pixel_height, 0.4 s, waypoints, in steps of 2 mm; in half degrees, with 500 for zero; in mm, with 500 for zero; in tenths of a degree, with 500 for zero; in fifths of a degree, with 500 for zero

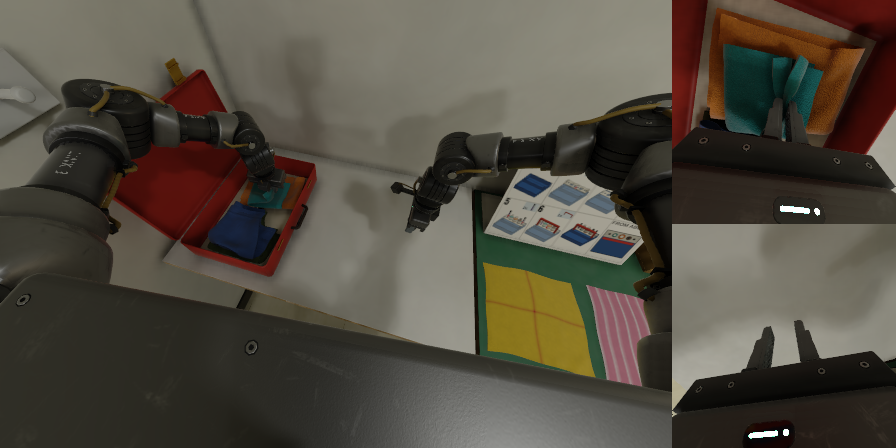R 233 601 374, -1 99 11, 34 -10 94, 30. L -227 627 543, -6 95 29, 98 11 -17, 7. Base. Head 10 58. Camera 1498, 0 85 53, 100 0 0

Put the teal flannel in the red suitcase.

R410223448 L276189431499500495498 B500500500
